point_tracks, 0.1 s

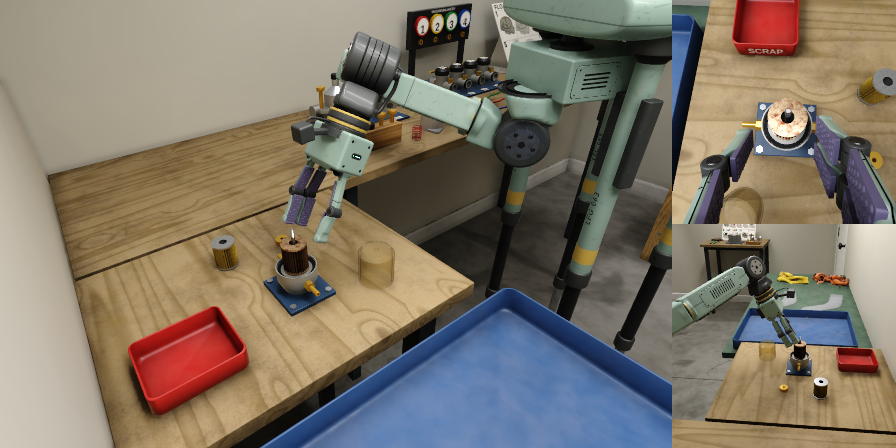R -40 -2 639, -36 91 22, -61 -41 68, 56. Base. Camera 463, -5 -84 -54
0: (337.1, 147.6, 0.613)
1: (323.5, 232.0, 0.613)
2: (295.4, 211.9, 0.665)
base: (0.000, 0.000, 0.000)

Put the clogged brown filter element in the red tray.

0: (325.8, 168.8, 0.619)
1: (310.3, 252.0, 0.618)
2: (284.2, 230.1, 0.671)
